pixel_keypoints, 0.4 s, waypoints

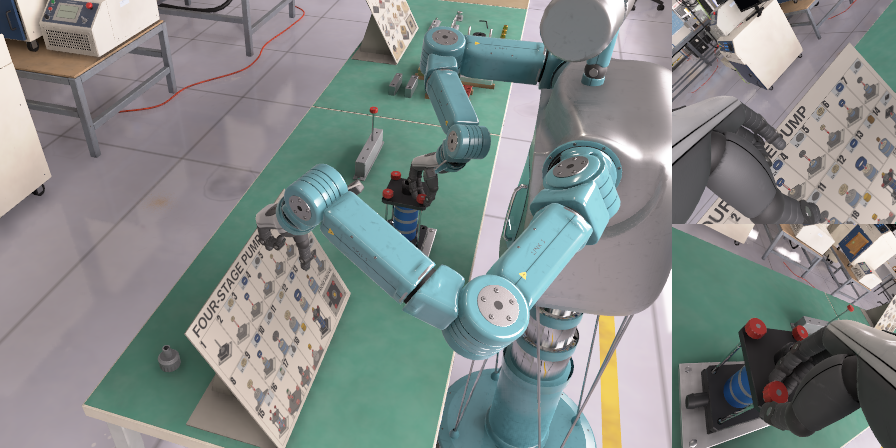R 197 -61 1368, -1 79 62, -44 -56 70, 19, tips 15 30 124, 24 64 125, 6 63 126. L -85 50 1032, 8 71 70, 79 38 -48, 44, tips 15 -6 124, 15 -87 125, 6 -44 74. Base. Camera 1783, 0 -79 -62

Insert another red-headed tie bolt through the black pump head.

R592386496596459499578449494t500495500i500505499m500505499 L440465500463553501438532498t500500500i500500500m500500500 B500500500
